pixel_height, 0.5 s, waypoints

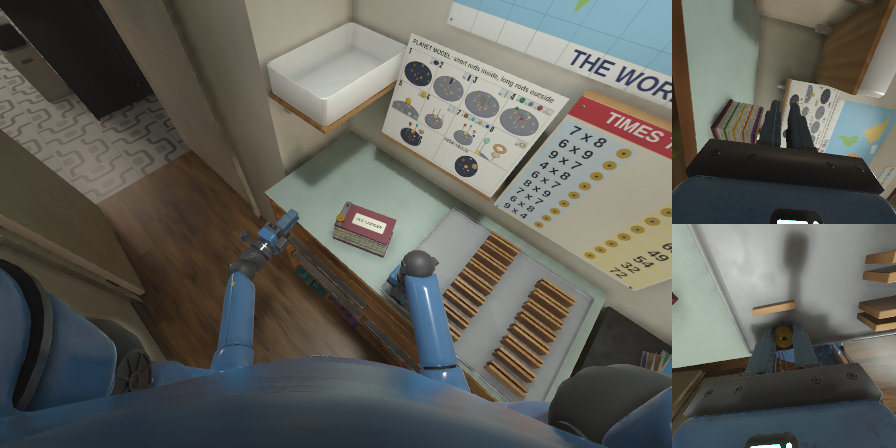R 195 837 261, 0 100 0, 71 0 -70, 27. L -133 718 471, 56 0 83, -1 -100 0, 13. Base. Camera 857, 0 85 52, 100 0 0

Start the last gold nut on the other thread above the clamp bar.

R398284059500493500474 L292215140 B500500500
